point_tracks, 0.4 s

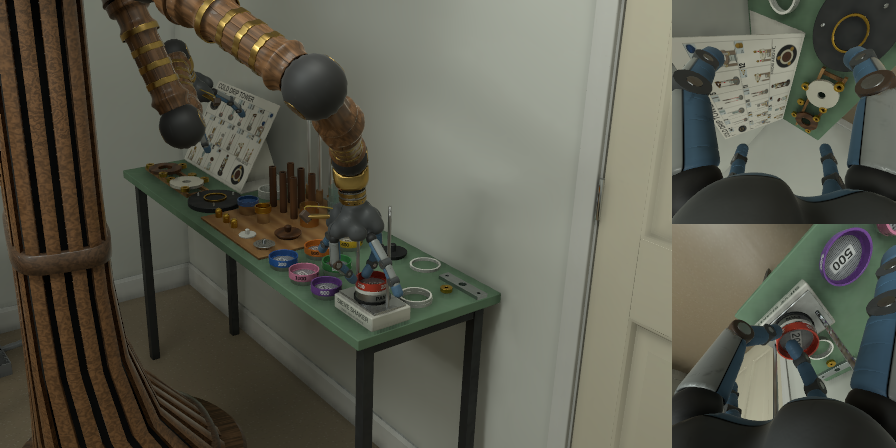R 51 111 1965, 8 90 43, 81 -31 50, 15, tips 0 -17 178, 141 0 162, 0 18 179, -138 0 163. L -392 -312 2651, 19 56 81, 11 81 -58, 195, tips 0 110 179, 110 0 179, 0 -110 179, -110 0 179. Base. Camera 951, 0 -93 -37
0: (354.1, 224.7, 1.914)
1: (351.6, 275.5, 1.957)
2: (364.2, 270.1, 1.974)
3: (0.000, -0.017, 0.178)
4: (0.141, 0.000, 0.162)
5: (0.000, 0.018, 0.179)
6: (-0.138, 0.000, 0.163)
10: (192.5, 92.7, 2.554)
11: (206.0, 146.6, 2.588)
12: (204.4, 93.9, 2.714)
13: (0.000, 0.110, 0.179)
14: (0.110, 0.000, 0.179)
15: (0.000, -0.110, 0.179)
16: (-0.110, 0.000, 0.179)
base: (0.000, 0.000, 0.000)

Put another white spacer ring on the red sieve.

0: (350.6, 196.0, 1.876)
1: (348.1, 248.6, 1.918)
2: (359.0, 242.7, 1.940)
3: (0.000, -0.018, 0.178)
4: (0.145, 0.000, 0.158)
5: (0.000, 0.018, 0.178)
6: (-0.145, 0.000, 0.158)
10: (192.3, 92.6, 2.553)
11: (205.9, 146.5, 2.588)
12: (204.3, 93.9, 2.713)
